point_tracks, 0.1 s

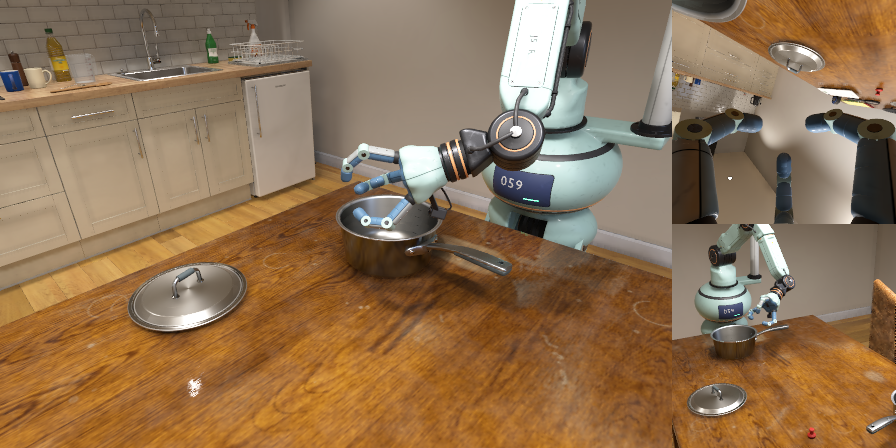R 26 -48 687, -90 27 33, -26 24 -93, 52, tips 0 -34 135, 30 17 135, -30 17 135. Camera 480, -3 -89 -45
0: (423.8, 169.5, 0.647)
1: (355.9, 189.2, 0.720)
2: (345.6, 197.2, 0.653)
3: (0.000, -0.034, 0.135)
4: (0.030, 0.017, 0.135)
5: (-0.030, 0.017, 0.135)

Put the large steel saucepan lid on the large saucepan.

0: (387.0, 173.2, 0.682)
1: (318.8, 188.9, 0.737)
2: (317.6, 210.3, 0.676)
